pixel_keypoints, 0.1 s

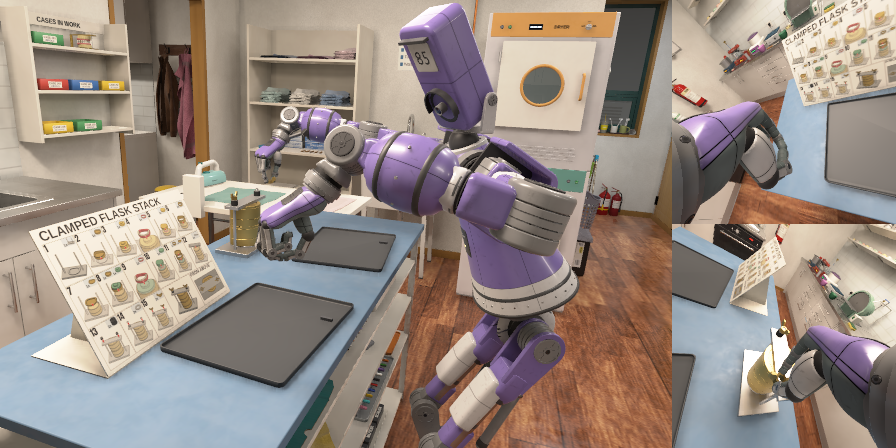R -226 -152 1598, -4 96 27, -73 16 -67, 5, tips 16 31 124, 17 59 125, 7 45 63, -11 43 56. L -91 67 805, -4 96 28, 98 -2 21, 0, tips 17 -39 106, 19 -51 108, 7 -43 68, -10 -41 61. Base. Camera 536, 4 -96 -28

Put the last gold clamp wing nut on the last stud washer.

R424380508427433506423434512t501515496i502487495m500500501r500500500 L447455500t500499499i501502499m500500501r500500501 B500500500
